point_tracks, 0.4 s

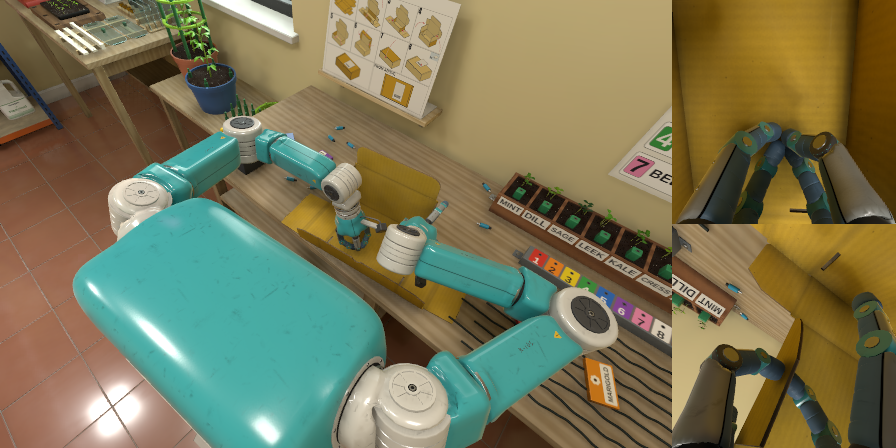R 202 17 749, 43 -12 90, -75 -61 27, 0, tips 0 -8 111, 76 0 122, 0 5 112, -76 0 122. L 55 56 866, 20 68 71, 17 68 -71, 0, tips 0 7 124, 13 0 127, 0 -7 123, -8 0 123. Base. Camera 733, 3 -61 -79
0: (411.6, 238.9, 0.641)
1: (426.5, 232.9, 0.746)
2: (419.4, 227.5, 0.751)
3: (0.000, -0.008, 0.111)
4: (0.076, 0.000, 0.122)
5: (0.000, 0.005, 0.112)
6: (-0.076, 0.000, 0.122)
10: (348.0, 212.3, 0.781)
11: (356.7, 246.8, 0.859)
12: (355.1, 241.3, 0.873)
13: (0.000, 0.007, 0.124)
14: (0.013, 0.000, 0.127)
15: (0.000, -0.007, 0.123)
16: (-0.008, 0.000, 0.123)
base: (0.000, 0.000, 0.000)

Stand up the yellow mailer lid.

0: (427.3, 212.1, 0.650)
1: (433.6, 221.8, 0.759)
2: (426.6, 216.7, 0.766)
3: (0.000, -0.003, 0.106)
5: (0.000, -0.003, 0.104)
6: (-0.075, 0.000, 0.122)
10: (348.3, 214.6, 0.789)
11: (356.5, 248.7, 0.867)
12: (354.8, 243.2, 0.881)
13: (0.000, 0.006, 0.123)
14: (0.011, 0.000, 0.126)
15: (0.000, -0.006, 0.123)
16: (-0.008, 0.000, 0.124)
